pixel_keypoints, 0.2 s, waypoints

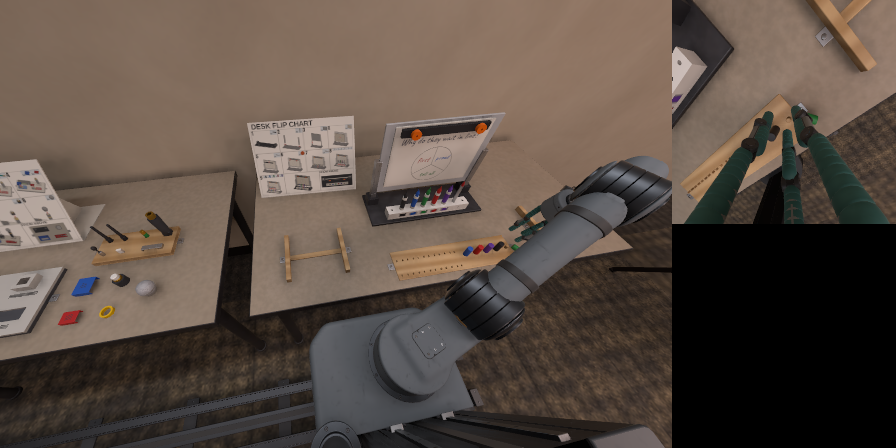R 638 31 801, -8 43 90, 98 -12 15, 34. Base. Camera 735, 0 -61 -79

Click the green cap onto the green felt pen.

R713491515680524499695522495 B500501500
